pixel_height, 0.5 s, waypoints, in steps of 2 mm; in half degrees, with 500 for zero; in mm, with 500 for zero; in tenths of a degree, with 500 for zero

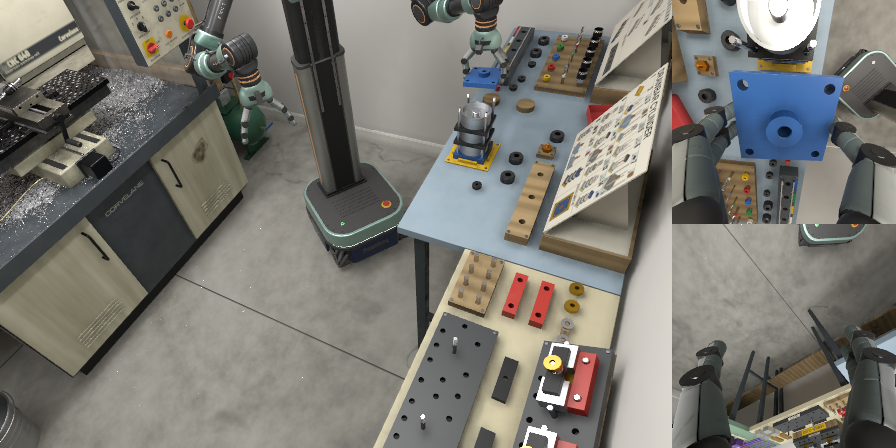R -314 768 1083, 7 99 -10, 91 -2 42, 126, tips 0 -75 146, 12 74 147, -12 74 147. L 340 813 1281, 4 100 -8, -87 8 48, 93, tips 0 56 146, 12 -55 147, -12 -55 147. Base. Camera 1866, -11 74 66, 99 15 0

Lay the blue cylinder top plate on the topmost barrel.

R267129548500500500500 L481083540502500501485t500462495i500531498m500530498
